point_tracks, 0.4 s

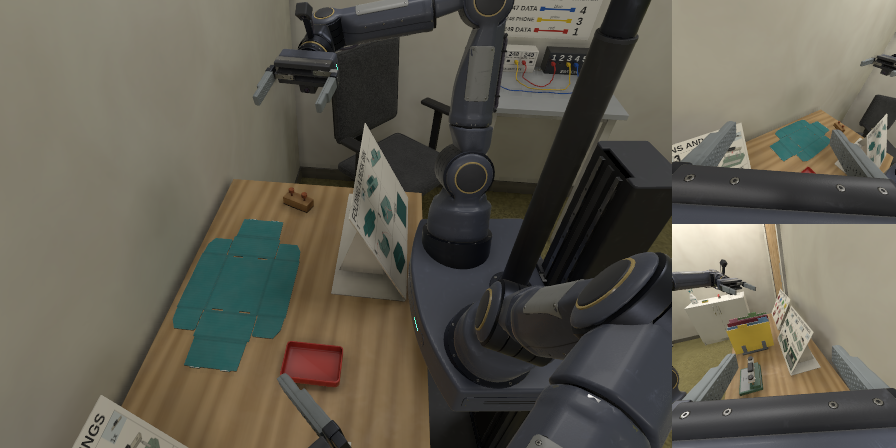R -84 -221 789, -30 79 -53, -95 -18 27, 110. L -90 186 393, -57 -34 74, 78 -52 36, 110. Base. Camera 904, 0 -74 -67
0: (310.3, 59.6, 0.853)
1: (322.0, 103.4, 0.772)
2: (255.3, 95.9, 0.807)
10: (304.1, 553.9, 0.304)
11: (293.0, 384.8, 0.416)
12: (167.4, 485.9, 0.370)
base: (0.000, 0.000, 0.000)

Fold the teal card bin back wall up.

0: (283.6, 78.3, 0.885)
1: (293.5, 128.5, 0.816)
2: (231.5, 119.6, 0.851)
10: (210.4, 512.3, 0.376)
11: (219.7, 401.5, 0.487)
12: (169.6, 436.0, 0.475)
